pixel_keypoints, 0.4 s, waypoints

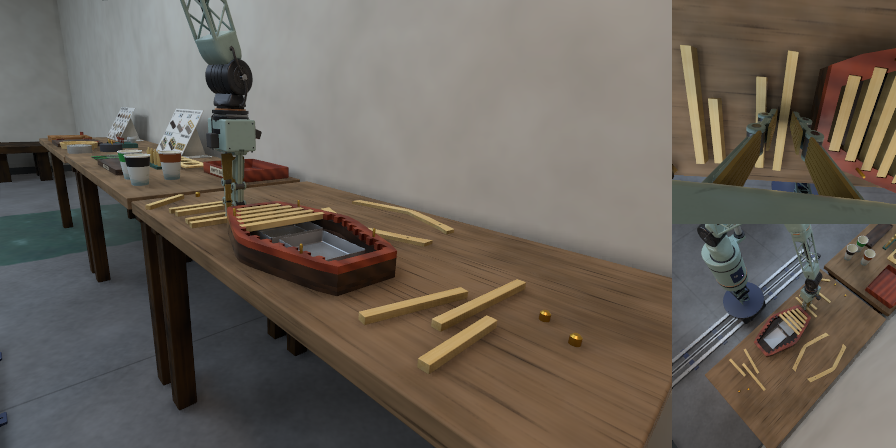R -276 -38 1051, -4 96 29, 61 25 -75, 28. Camera 307, 4 -96 -29

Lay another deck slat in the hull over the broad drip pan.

R397412500397477490400479510
